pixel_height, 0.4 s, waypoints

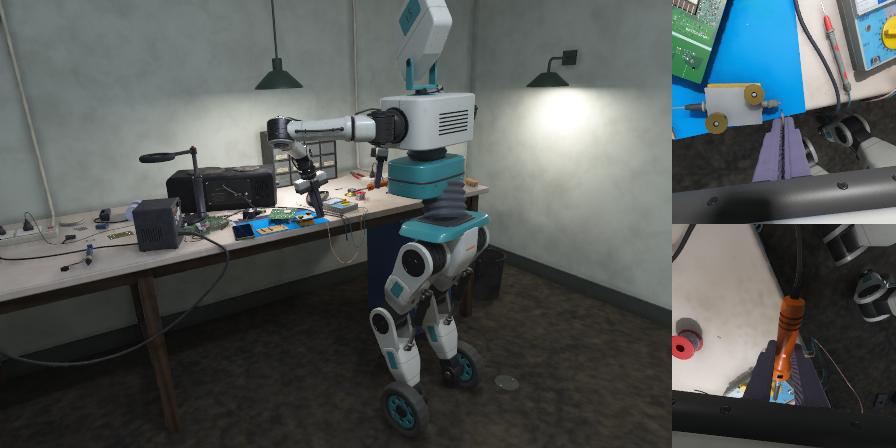R 161 451 1901, -14 99 1, -3 1 -100, 21. L -86 524 1736, 21 97 12, 84 -24 49, 3. Base. Camera 566, -1 31 95, 100 4 0

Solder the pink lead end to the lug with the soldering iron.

R361188115501469490480 L319213041500500500497 B500500500
